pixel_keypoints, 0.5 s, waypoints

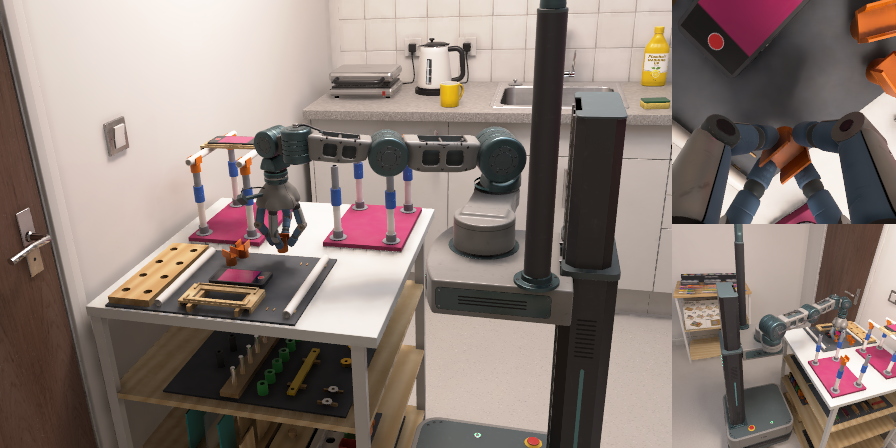R -139 40 1781, 5 92 39, 24 -39 89, 23, tips 0 -20 157, 24 0 157, 0 22 157, -24 0 157. Base. Camera 1578, -6 -92 -38

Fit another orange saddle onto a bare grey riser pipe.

R441395556446461560444455552t500509496i481501491m500484492r519501490 B500500500
